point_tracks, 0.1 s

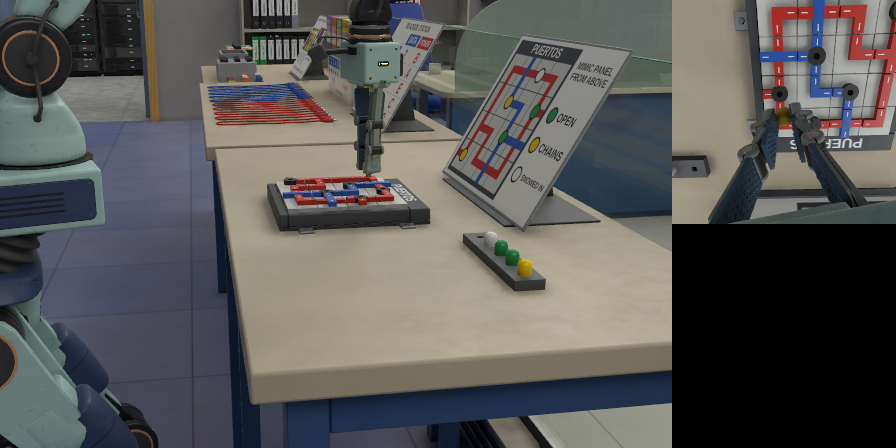R 52 -104 1342, 0 96 27, -40 -25 88, 16. Base. Camera 1217, 0 -96 -27
0: (368.4, 81.2, 1.309)
1: (372.7, 159.4, 1.326)
2: (362.8, 155.2, 1.358)
base: (0.000, 0.000, 0.000)

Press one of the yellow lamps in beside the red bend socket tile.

0: (349.3, 79.4, 1.335)
1: (354.5, 155.5, 1.357)
2: (342.5, 152.8, 1.378)
